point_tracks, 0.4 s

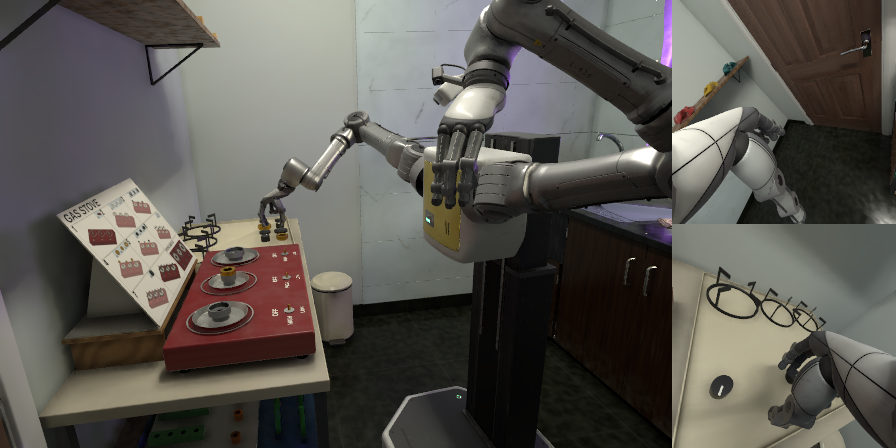R -238 -2 1562, 4 96 28, -88 -10 47, 57, tips 13 14 134, 26 87 135, 7 87 136, -11 44 71. L 176 -53 601, 4 96 29, 53 -26 81, 104, tips 9 10 133, 25 -112 135, 6 -113 135, -11 -113 131. Base. Camera 535, -4 -96 -28
0: (269.4, 191.5, 1.528)
1: (280.5, 223.5, 1.544)
2: (264.2, 221.5, 1.580)
3: (0.013, 0.014, 0.134)
4: (0.026, 0.087, 0.135)
5: (0.007, 0.087, 0.136)
6: (-0.011, 0.044, 0.071)
10: (459.7, 100.9, 0.566)
11: (467.4, 179.3, 0.650)
12: (442.1, 195.7, 0.551)
13: (0.009, 0.010, 0.133)
14: (0.025, -0.112, 0.135)
15: (0.006, -0.113, 0.135)
16: (-0.011, -0.113, 0.131)
base: (0.000, 0.000, 0.000)

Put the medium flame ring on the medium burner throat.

0: (275.8, 193.0, 1.615)
1: (284.7, 223.9, 1.624)
2: (272.3, 220.8, 1.674)
4: (0.026, 0.087, 0.136)
10: (459.7, 100.8, 0.567)
11: (467.4, 179.2, 0.651)
12: (442.2, 195.6, 0.551)
